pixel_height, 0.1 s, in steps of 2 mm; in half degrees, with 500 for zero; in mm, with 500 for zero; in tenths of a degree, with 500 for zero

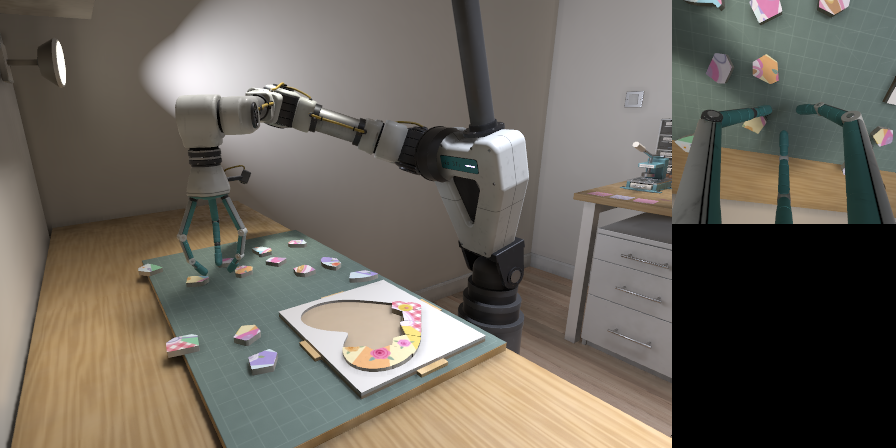R -247 306 766, 0 100 -1, 22 -1 -98, 43, tips 0 -28 199, 24 14 199, -25 14 199. Base. Camera 1169, -1 28 96, 100 3 0

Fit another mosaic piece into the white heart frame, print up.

R196264429501520500499i500500500m500500499 B500500500
